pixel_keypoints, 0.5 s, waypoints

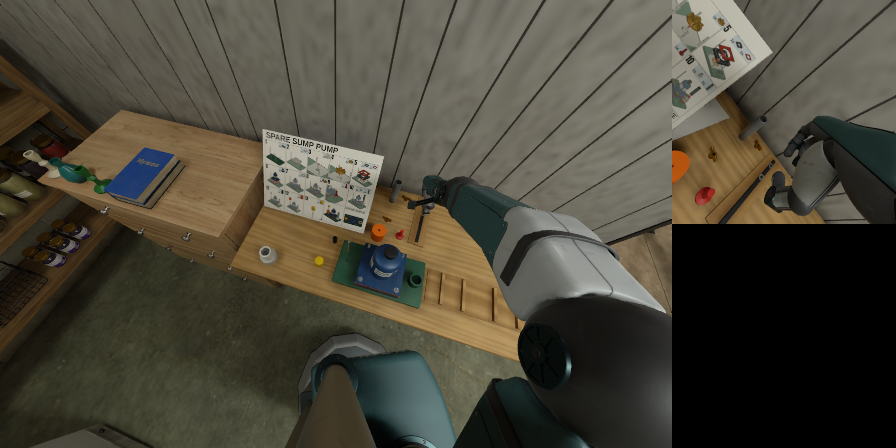R 274 -68 698, 8 45 89, 13 -89 44, 15, tips 17 26 107, 17 68 108, 6 43 74. Base. Head 83 62. Camera 1635, 0 -47 -88

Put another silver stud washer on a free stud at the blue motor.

R599451747588483716589472711t500500500i500500500m500500500 B500500500
